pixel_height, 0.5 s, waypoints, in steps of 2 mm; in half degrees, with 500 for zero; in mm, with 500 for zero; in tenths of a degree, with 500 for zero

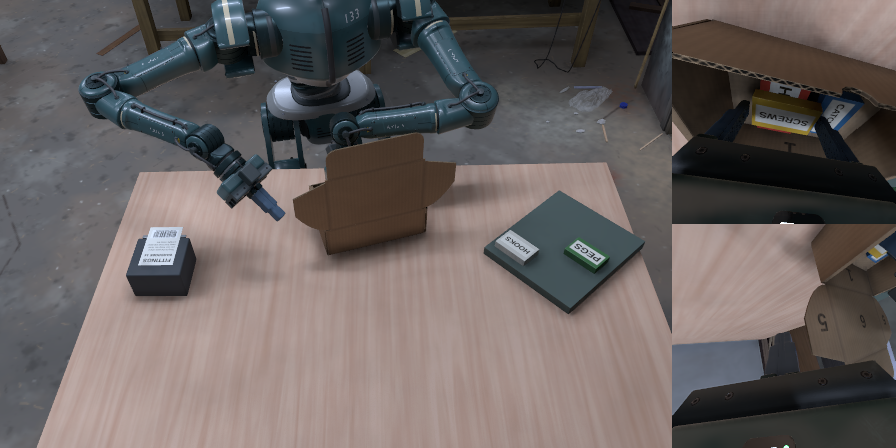R -180 937 937, 67 57 -47, 58 -1 81, 0. L -22 1076 1070, 7 95 -30, 97 1 25, 92. Base. Camera 1896, -5 72 69, 100 6 0

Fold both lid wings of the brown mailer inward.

R277213479500500500501 L354194438526512512500
